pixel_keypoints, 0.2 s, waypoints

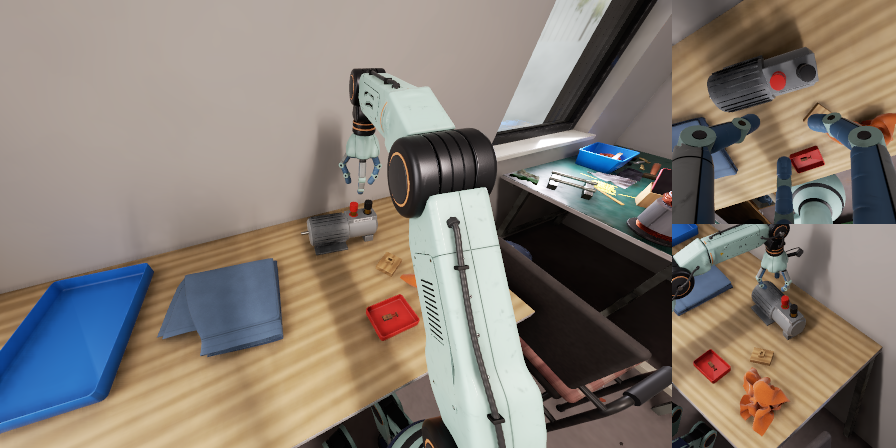R 72 -124 680, 0 77 64, 85 34 -41, 59, tips 0 -38 146, 33 19 146, -32 19 147. Base. Head -34 40. Camera 608, 0 -77 -64

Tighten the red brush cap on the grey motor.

done
